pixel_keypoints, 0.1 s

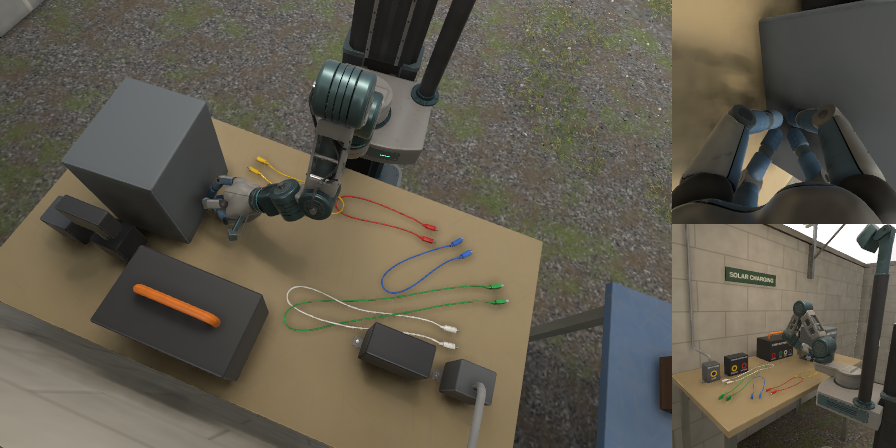R -311 -61 957, -81 -4 58, -10 -97 -20, 15, tips 0 -15 158, 18 0 159, 0 19 160, -16 0 157. Base. Camera 922, 9 -42 -90

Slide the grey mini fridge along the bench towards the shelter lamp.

R408462499378474498375449497i524500506m500502501r500500500 B500500500
